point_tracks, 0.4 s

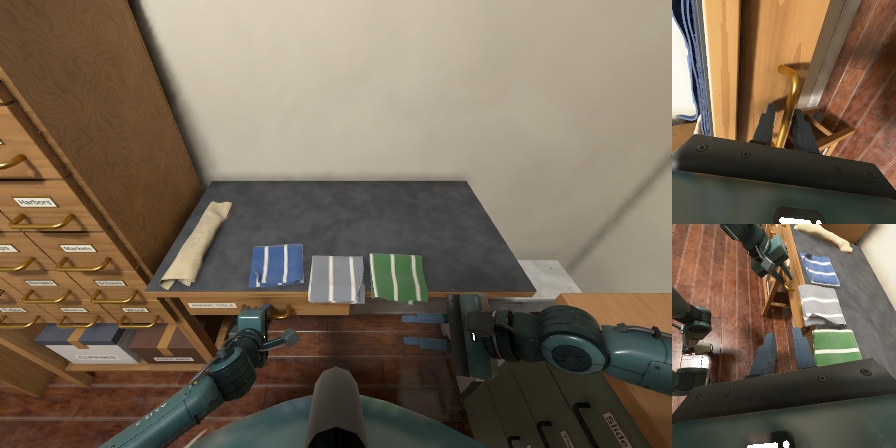R 129 180 465, -74 20 64, -1 -96 28, 24. L -167 217 652, 0 -13 99, 0 99 13, 24. Base. Head 0 42. Camera 1380, 0 -74 -67
0: (488.0, 332.9, 0.389)
1: (411.6, 342.6, 0.459)
2: (409.3, 315.1, 0.472)
10: (249.0, 342.0, 0.533)
11: (265.2, 322.7, 0.654)
12: (264.7, 305.2, 0.649)
base: (0.000, 0.000, 0.000)
head: (0.001, 0.735)

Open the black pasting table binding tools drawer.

0: (488.1, 333.0, 0.389)
1: (411.7, 342.7, 0.459)
2: (409.4, 315.2, 0.472)
10: (249.1, 341.6, 0.533)
11: (265.2, 317.6, 0.653)
12: (264.9, 309.7, 0.651)
